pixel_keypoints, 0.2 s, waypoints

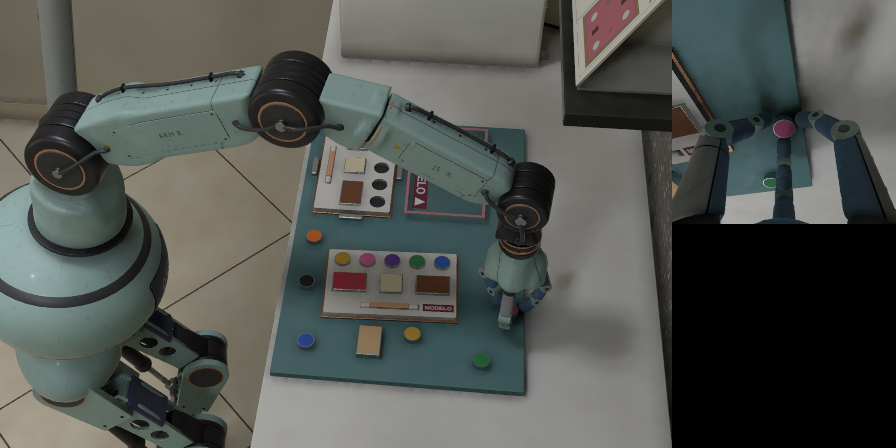R 269 129 1716, 3 66 75, 67 55 -51, 31, tips 0 -24 146, 20 12 147, -20 12 147. Base. Camera 1408, -3 -66 -75

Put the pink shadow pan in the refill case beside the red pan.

R679549500662610499682634501t500503501i496497500m504497500
